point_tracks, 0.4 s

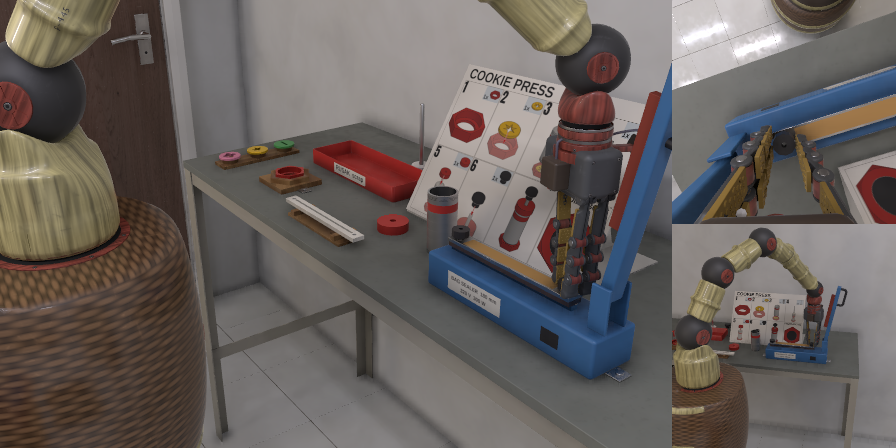R 304 66 964, 3 91 40, -29 -38 88, 28. Base. Camera 1385, -3 -91 -40
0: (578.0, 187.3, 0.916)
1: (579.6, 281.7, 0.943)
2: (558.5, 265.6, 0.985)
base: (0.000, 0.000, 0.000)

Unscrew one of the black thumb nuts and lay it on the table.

0: (577.6, 187.1, 0.916)
1: (582.8, 277.2, 0.953)
2: (555.6, 269.5, 0.975)
